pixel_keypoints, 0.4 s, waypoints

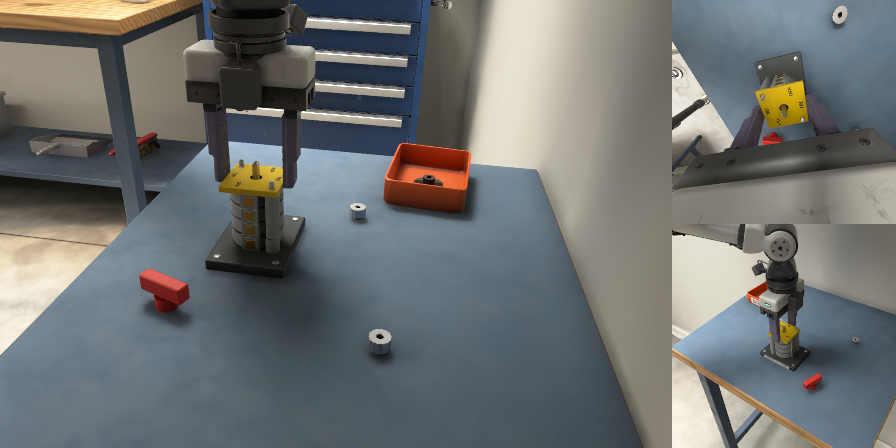R -80 -53 561, -3 87 49, 99 10 -11, 58. Camera 322, 3 -87 -49

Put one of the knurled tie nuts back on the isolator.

R414238501375414502465427499
